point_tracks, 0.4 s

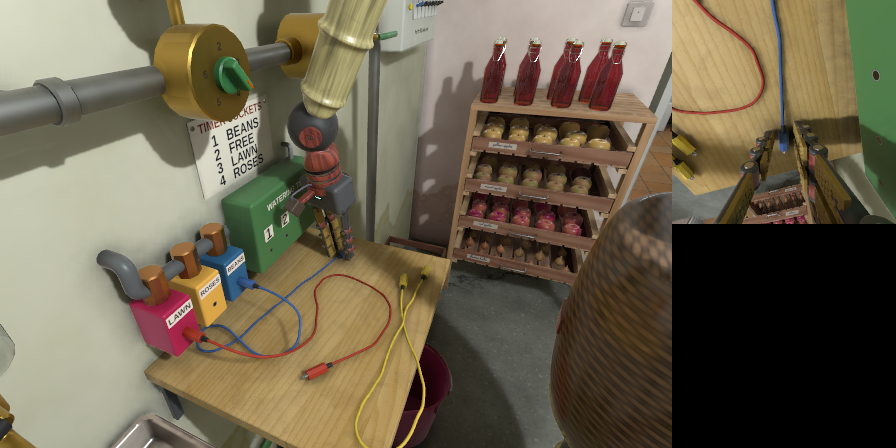R 10 49 766, 17 75 64, -74 -33 58, 28. Camera 464, -3 -86 -52
0: (329.5, 201.6, 0.689)
1: (348.6, 250.8, 0.752)
2: (331.5, 242.5, 0.780)

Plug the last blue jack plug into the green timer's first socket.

0: (329.8, 203.3, 0.690)
1: (343.7, 249.8, 0.761)
2: (336.5, 246.2, 0.773)
